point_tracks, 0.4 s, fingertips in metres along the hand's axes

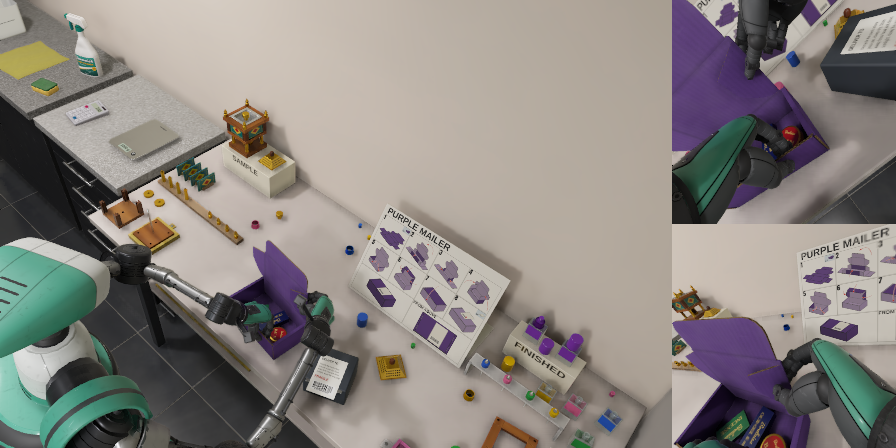R -90 220 1580, -58 1 81, 71 -48 52, 4, tips 17 39 122, 24 59 124, 8 58 123, -10 43 56, -22 42 51. L -210 314 1601, -5 71 70, -77 42 -48, 0, tips 17 -41 124, 26 -53 125, 9 -52 125, -10 -43 56, -22 -42 51. Base. Camera 2267, 5 -70 -71
0: (327.3, 307.3, 1.483)
1: (299.3, 304.9, 1.574)
2: (305.8, 300.1, 1.587)
3 thumb: (0.017, 0.039, 0.122)
4 index: (0.024, 0.059, 0.124)
5 middle: (0.008, 0.058, 0.123)
6 ring: (-0.010, 0.043, 0.056)
7 little: (-0.022, 0.042, 0.051)
10: (258.3, 308.8, 1.517)
11: (257.1, 336.7, 1.596)
12: (263.1, 333.1, 1.605)
13 thumb: (0.017, -0.041, 0.124)
14 index: (0.026, -0.053, 0.125)
15 middle: (0.009, -0.052, 0.125)
16 ring: (-0.010, -0.043, 0.056)
17 little: (-0.022, -0.042, 0.051)
base: (0.000, 0.000, 0.000)

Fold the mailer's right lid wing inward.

0: (328.1, 309.7, 1.476)
1: (296.4, 309.7, 1.561)
2: (309.8, 299.7, 1.587)
3 thumb: (0.016, 0.022, 0.123)
4 index: (0.025, 0.074, 0.125)
5 middle: (0.008, 0.074, 0.124)
6 ring: (-0.010, 0.042, 0.058)
7 little: (-0.022, 0.042, 0.054)
10: (258.3, 309.3, 1.519)
11: (257.0, 337.1, 1.598)
12: (263.0, 333.5, 1.607)
13 thumb: (0.016, -0.074, 0.105)
14 index: (0.020, -0.038, 0.118)
15 middle: (0.004, -0.038, 0.116)
17 little: (-0.021, -0.042, 0.051)
